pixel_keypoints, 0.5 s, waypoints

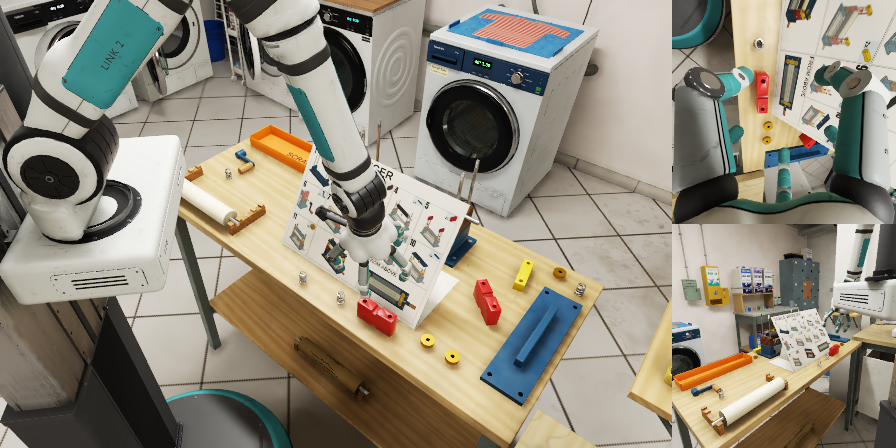R 75 76 961, 16 51 84, 98 -15 -9, 115, tips 0 -66 146, 62 -20 147, 39 53 147, -38 53 147, -63 -20 147. Base. Camera 879, -1 -75 -67

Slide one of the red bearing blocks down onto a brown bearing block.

R525589559504640548566606554t500500500i500500500m500500500r500500500l500500500 B500500500
